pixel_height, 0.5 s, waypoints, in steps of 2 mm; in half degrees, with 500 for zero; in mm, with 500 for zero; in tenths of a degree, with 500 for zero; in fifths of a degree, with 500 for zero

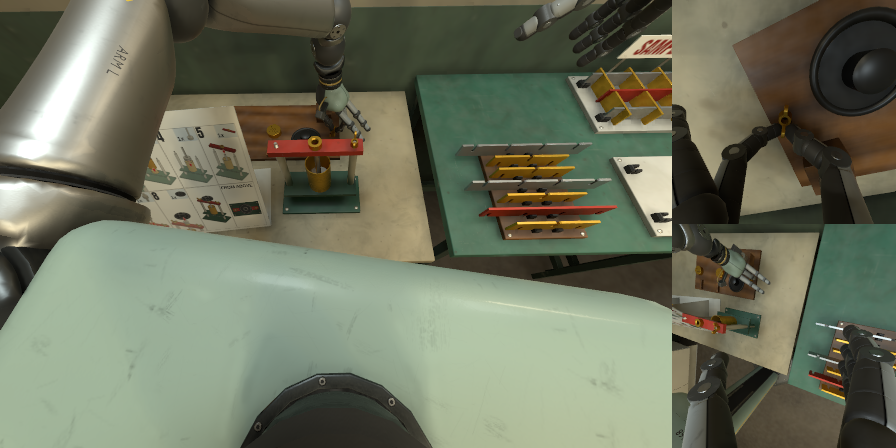R 318 201 362, -36 91 21, 91 29 29, 126, tips 0 -75 145, 23 74 147, 0 74 147, -23 74 147. L -6 554 541, 6 100 -3, -90 6 43, 1, tips 0 10 146, 23 -102 129, 0 -9 147, -23 -103 129. Base. Head 9 69. Camera 1346, 0 93 36, 100 0 0

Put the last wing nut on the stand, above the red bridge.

R560035572500500500500 L333125400500500500499t500490494i500509507m500517491r500510508 B500499500
